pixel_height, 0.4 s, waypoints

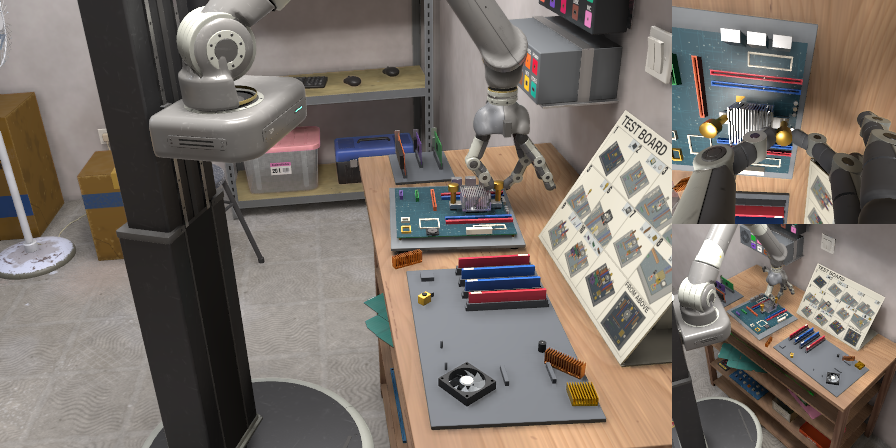R 308 625 1383, 0 100 0, 100 0 0, 16, tips 0 -21 175, 30 100 174, 0 18 177, -30 102 173. Base. Camera 717, -3 46 89, 100 7 0

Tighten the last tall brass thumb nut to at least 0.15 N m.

R497179093500570500485t500521491i500496501m500468484r500496502 B500500500
